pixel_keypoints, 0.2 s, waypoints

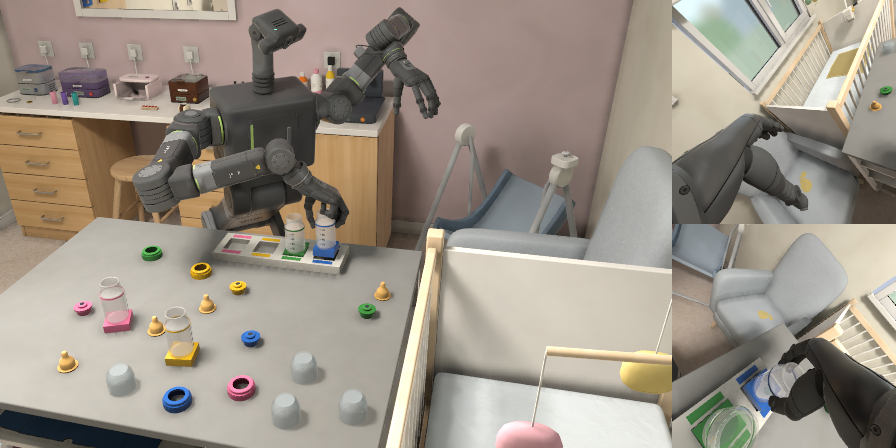R -28 -4 1544, 2 88 47, 99 -8 11, 43, tips 15 18 124, 24 76 125, 6 76 125, -10 43 56, -22 42 51. L 201 -298 1605, 12 93 35, -61 -21 77, 96, tips 15 12 123, 21 -106 124, 4 -106 125, -13 -107 122, -28 -104 102. Base. Camera 848, -2 -88 -47

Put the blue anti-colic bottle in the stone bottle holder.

R487433500479499501497496500t502527494i498486497m500489497r500500501l501500500 L570264500559330500589334500 B500500500
